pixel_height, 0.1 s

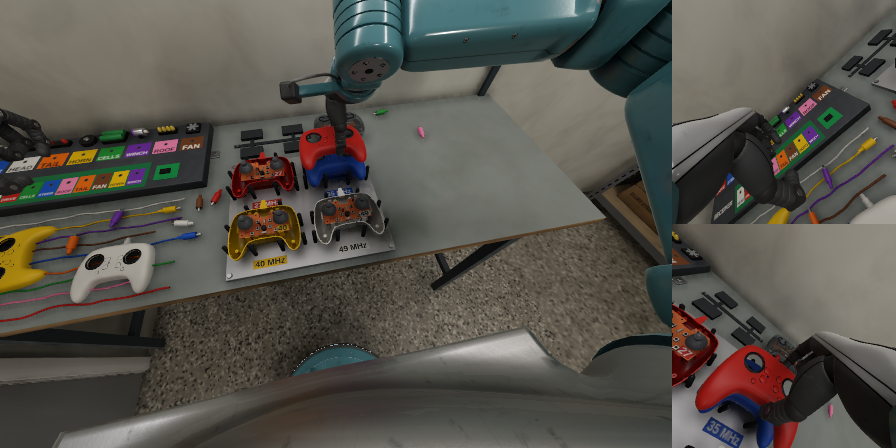R 2 290 371, 0 100 -1, -13 1 99, 41, tips 15 8 124, 16 83 125, 6 44 63. L -458 259 247, 0 100 0, 19 0 -98, 28, tips 16 -17 107, 16 -77 108, 6 -43 74. Base. Camera 401, 0 86 51, 100 0 0

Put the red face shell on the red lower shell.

R309137112500500500485t501520498i501481498m500500500 L041170142500500500499t500500500i500500500m500500500
